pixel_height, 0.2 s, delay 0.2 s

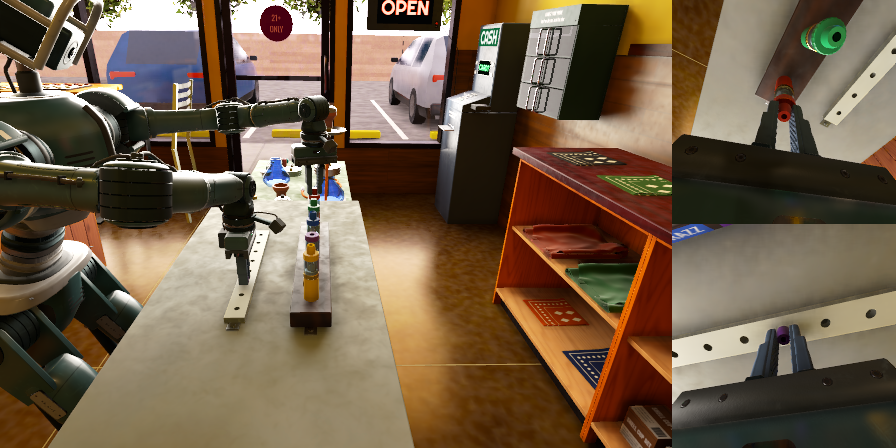R -197 478 803, 0 100 0, 3 0 -100, 15. L -52 356 1055, 0 100 0, -95 0 -30, 15. Base. Camera 506, 1 40 92, 100 -2 0

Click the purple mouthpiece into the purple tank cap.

R244276029500500500485 L314189150500500500510 B500500500
